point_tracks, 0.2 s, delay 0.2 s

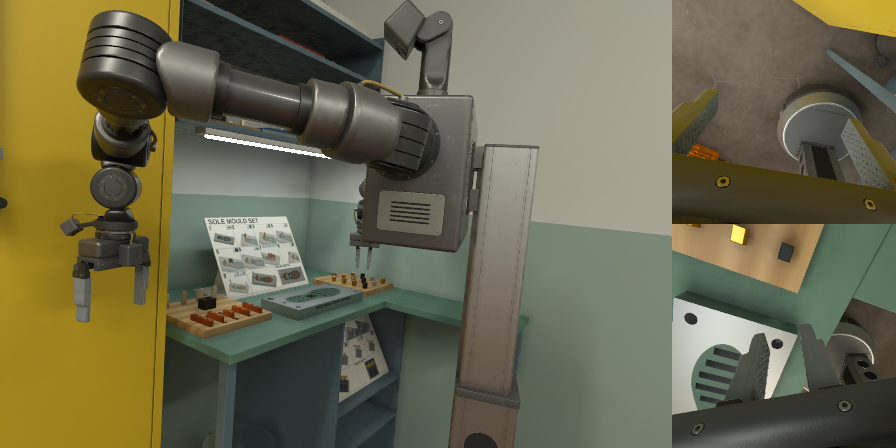R 100 155 1601, -8 99 8, 99 8 -6, 28. L -392 144 753, -8 99 9, 33 -6 94, 110. Base. Camera 409, 8 -99 -9
0: (364.3, 232.6, 1.591)
1: (355.3, 263.9, 1.602)
2: (368.2, 265.0, 1.600)
10: (114.9, 237.1, 0.743)
11: (140.7, 296.4, 0.815)
12: (79.8, 314.1, 0.692)
base: (0.000, 0.000, 0.000)

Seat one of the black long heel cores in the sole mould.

0: (366.3, 238.1, 1.630)
1: (357.8, 268.1, 1.650)
2: (369.7, 269.9, 1.632)
10: (114.9, 237.2, 0.742)
11: (140.7, 296.4, 0.814)
12: (79.7, 314.2, 0.692)
